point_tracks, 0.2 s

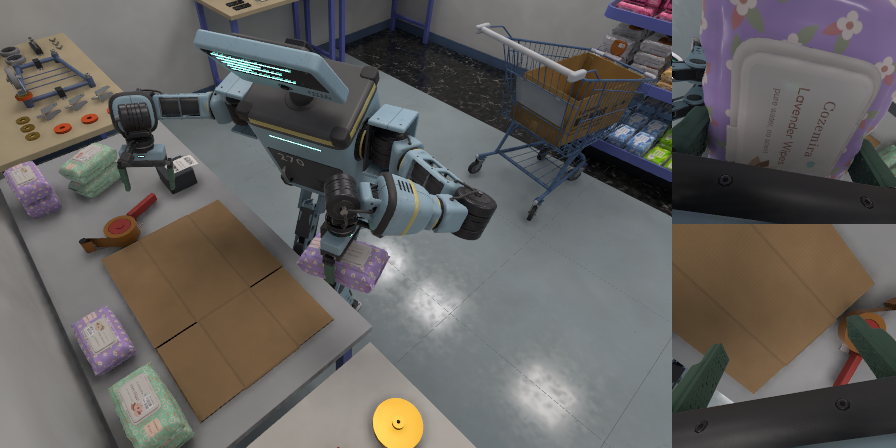R -537 -111 1180, -8 80 59, -98 5 -20, 110. L 12 90 964, 0 70 72, -45 64 -62, 98. Base. Camera 1098, -1 -68 -73
0: (140.9, 146.9, 1.109)
1: (173.1, 184.0, 1.193)
2: (125.1, 185.4, 1.168)
10: (340.5, 226.1, 0.878)
11: (328.4, 279.3, 0.927)
12: (350.6, 244.5, 1.000)
base: (0.000, 0.000, 0.000)

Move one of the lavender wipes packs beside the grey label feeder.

0: (141.2, 146.6, 1.109)
1: (173.3, 183.8, 1.193)
2: (125.3, 185.1, 1.168)
10: (340.6, 225.5, 0.877)
11: (329.0, 278.1, 0.928)
12: (350.4, 244.5, 0.998)
base: (0.013, 0.013, 0.123)
